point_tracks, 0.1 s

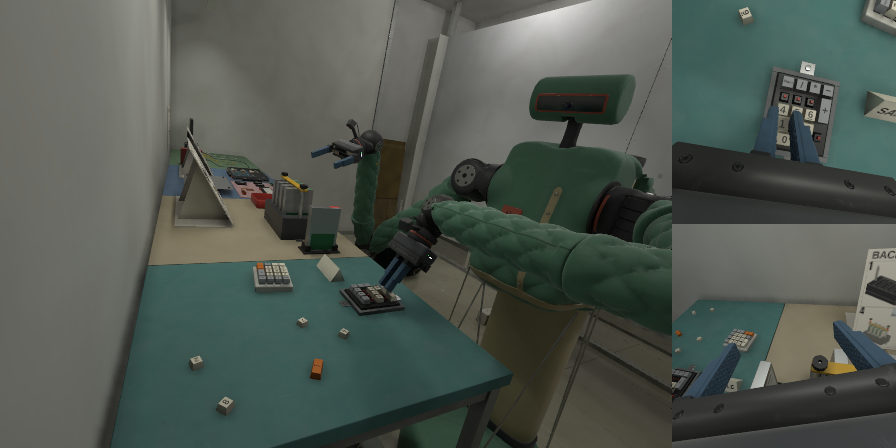R -34 -212 1036, -77 39 -50, -64 -42 65, 110. L 122 141 751, -59 80 2, -41 -32 85, 14. Base. Camera 391, 15 -95 -28
0: (351.8, 148.2, 1.096)
1: (337.3, 164.2, 0.994)
2: (312.9, 152.8, 1.078)
10: (416.6, 241.9, 0.749)
11: (382.4, 279.0, 0.765)
12: (390.4, 286.0, 0.736)
base: (0.000, 0.000, 0.000)

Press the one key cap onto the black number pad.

0: (352.0, 148.2, 1.096)
1: (337.5, 164.2, 0.993)
2: (313.0, 152.8, 1.077)
10: (416.7, 242.5, 0.749)
11: (383.1, 280.0, 0.765)
12: (390.2, 286.3, 0.738)
